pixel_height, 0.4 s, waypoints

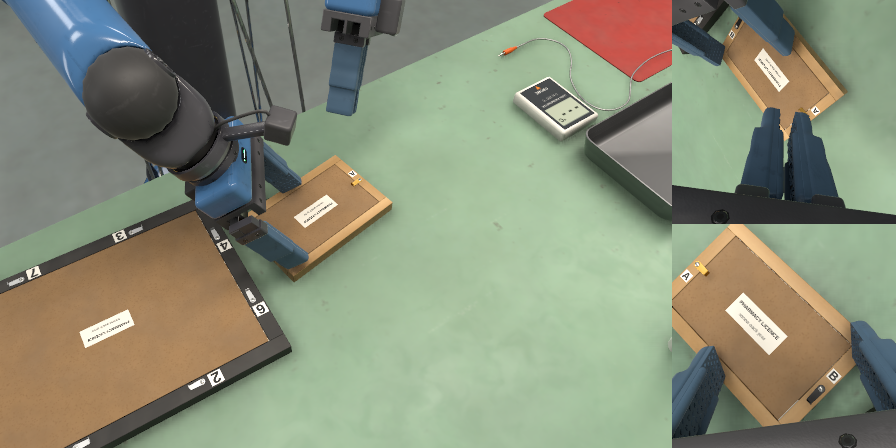R -47 525 388, 54 84 6, 11 0 -99, 94. L 12 446 487, -15 84 -52, 23 54 81, 9. Camera 557, 1 81 58, 100 -1 0

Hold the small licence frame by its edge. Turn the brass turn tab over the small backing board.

R287219026500500501500 L338093117501500500569
